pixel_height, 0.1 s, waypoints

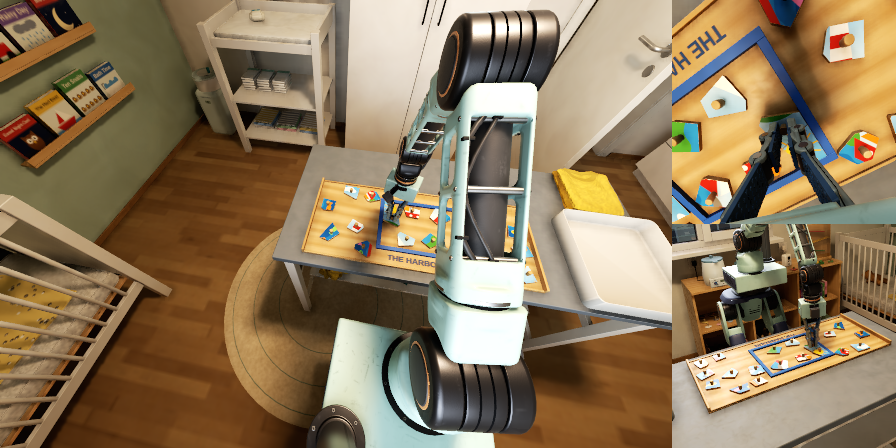R 200 690 498, 0 100 0, -88 0 47, 10. Base. Camera 727, 0 83 56, 100 0 0

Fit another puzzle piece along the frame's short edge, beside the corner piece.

R392214037500499500513 B500500500
